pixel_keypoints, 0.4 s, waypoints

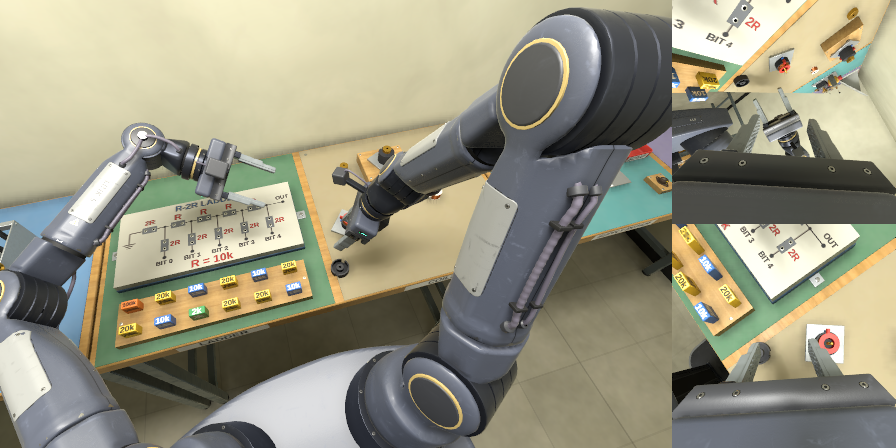R 19 17 724, -43 41 80, 26 -80 55, 64. L -148 -77 679, 90 28 34, 28 -96 5, 64. Camera 692, 0 -57 -82

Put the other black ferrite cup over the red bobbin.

R532499502507572483500522486 L368413500
